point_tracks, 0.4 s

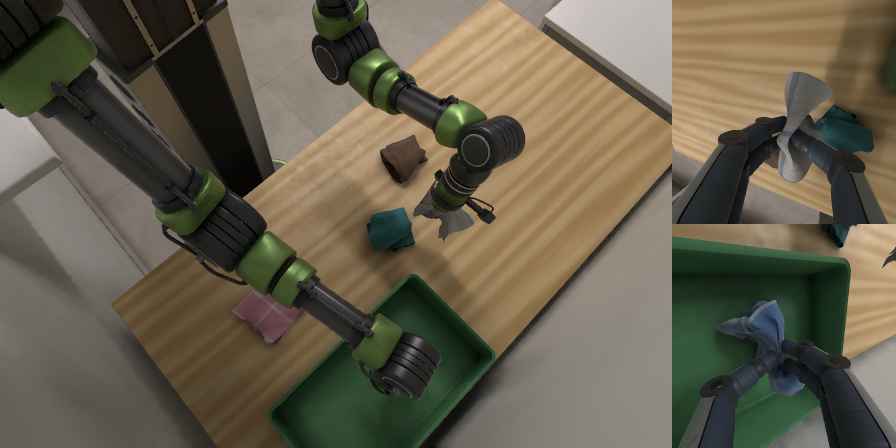R 144 252 835, 36 -4 93, 63 -73 -27, 1, tips 0 -14 145, 12 4 147, -12 5 147. L 239 -49 839, 26 10 96, -72 69 12, 0, tips 0 11 144, 12 -3 146, -12 -3 147. Base. Camera 1750, 1 -33 -94
0: (392.4, 368.6, 0.723)
1: (402.3, 350.1, 0.838)
2: (409.3, 343.4, 0.832)
3: (0.000, -0.014, 0.145)
4: (0.012, 0.004, 0.147)
5: (-0.012, 0.005, 0.147)
10: (452.9, 188.3, 0.724)
11: (448.0, 202.3, 0.841)
12: (455.3, 195.6, 0.838)
13: (0.000, 0.011, 0.144)
14: (0.012, -0.003, 0.146)
15: (-0.012, -0.003, 0.147)
base: (0.000, 0.000, 0.000)

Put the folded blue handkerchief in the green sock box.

0: (380.5, 380.3, 0.726)
1: (392.2, 360.2, 0.841)
2: (398.7, 354.0, 0.835)
3: (0.000, 0.011, 0.133)
4: (0.012, -0.015, 0.136)
5: (-0.012, -0.017, 0.135)
10: (452.9, 188.2, 0.724)
11: (447.9, 202.3, 0.841)
12: (455.3, 195.5, 0.838)
13: (0.000, -0.012, 0.132)
14: (0.012, 0.015, 0.136)
15: (-0.012, 0.017, 0.136)
